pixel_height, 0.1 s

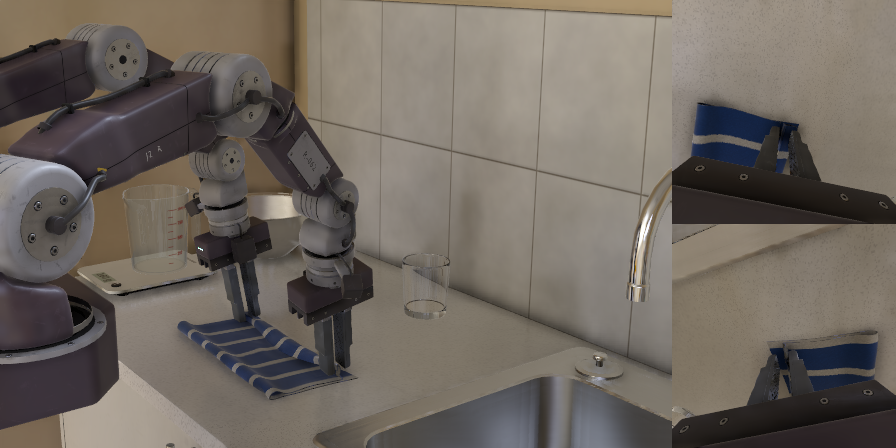R -3 552 1280, 4 97 24, -82 17 -55, 16. L -147 555 1492, 14 99 10, 82 -17 55, 16. Camera 575, 0 26 96, 100 0 0

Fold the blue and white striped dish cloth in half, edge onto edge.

R342358024500500500505 L252307022500500500505
